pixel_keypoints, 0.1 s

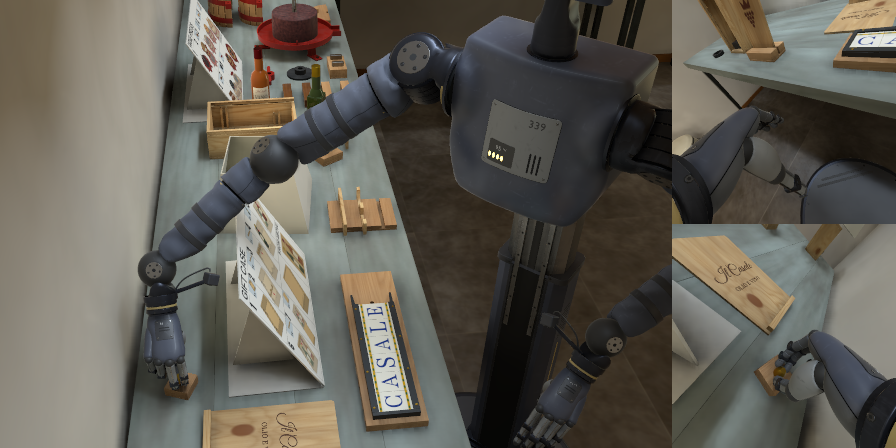R -312 303 1484, 0 80 61, 20 59 -78, 12, tips 15 33 124, 24 60 125, 6 59 125, -10 40 61, -21 40 55. L 381 383 1454, -27 65 70, 53 -51 68, 96, tips 15 12 123, 21 -106 124, 4 -106 125, -12 -107 122, -28 -104 102. Base. Camera 1960, 0 -79 -61

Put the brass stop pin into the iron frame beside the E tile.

R335657497343715494343727500t501507498i499496499m499496499r500500498l500500498 L723746500
